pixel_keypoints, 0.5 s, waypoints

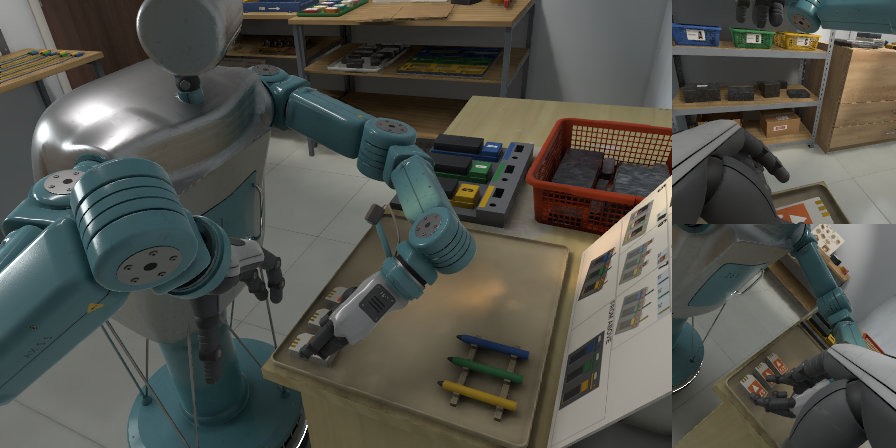R -98 108 531, 8 84 53, 33 -53 78, 96, tips 15 -12 123, 21 106 124, 4 106 125. L -27 158 723, -57 47 68, 44 -52 73, 29, tips 15 -16 125, 16 -77 125, 6 -44 74. Base. Camera 1317, -9 -84 -54

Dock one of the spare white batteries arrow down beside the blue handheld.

R382508500t500500500i500500500 L533635520490663515476695520t500500500i500501500m501500500 B500500500
